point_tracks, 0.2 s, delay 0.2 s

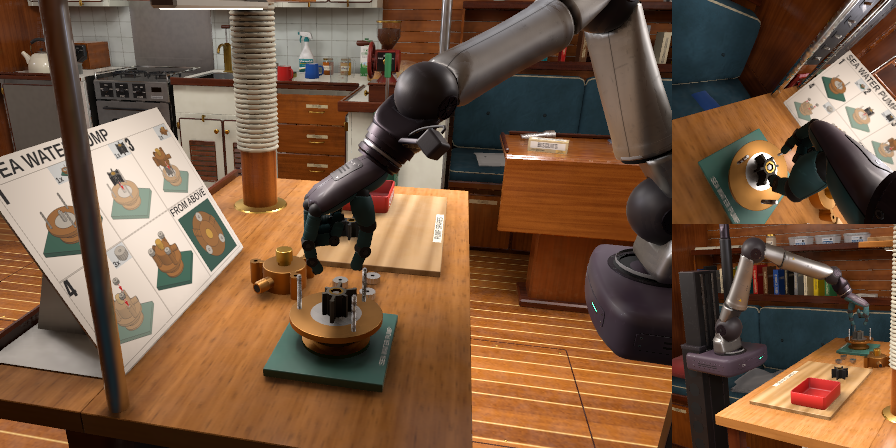R 1 49 719, 0 93 36, -98 8 -20, 21, tips 15 21 125, 15 72 125, 6 43 74, -10 40 66, -21 39 59. Base. Camera 432, 1 -93 -36
0: (336.3, 170.8, 0.676)
1: (351.7, 260.1, 0.723)
2: (320.2, 263.0, 0.715)
3: (0.015, 0.021, 0.125)
4: (0.015, 0.072, 0.125)
5: (0.006, 0.043, 0.074)
6: (-0.010, 0.040, 0.066)
7: (-0.021, 0.039, 0.059)
base: (0.000, 0.000, 0.000)

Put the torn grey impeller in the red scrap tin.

0: (336.3, 178.9, 0.680)
1: (349.1, 265.3, 0.733)
2: (321.6, 272.3, 0.713)
7: (-0.021, 0.039, 0.060)
